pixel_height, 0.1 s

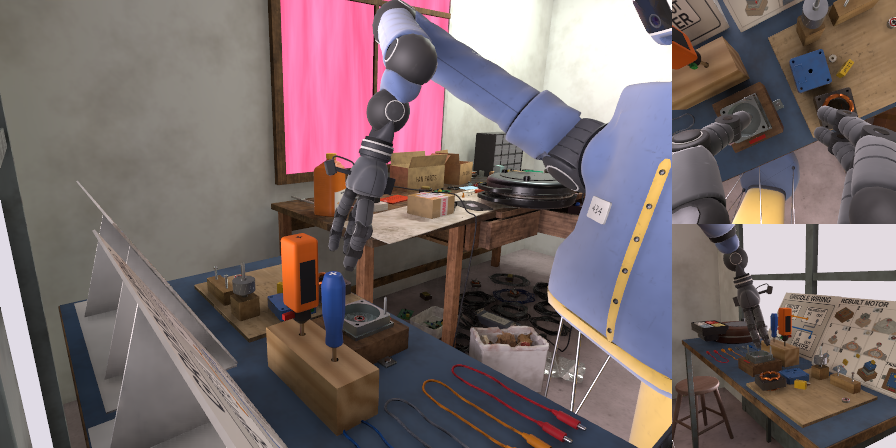R 19 253 753, -28 96 -9, -14 6 99, 88, tips 0 -57 177, 15 53 177, -15 54 177. Base. Camera 401, 0 26 97, 100 0 0

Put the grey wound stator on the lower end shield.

R335242146507482496502t500499500i500502500m500502500
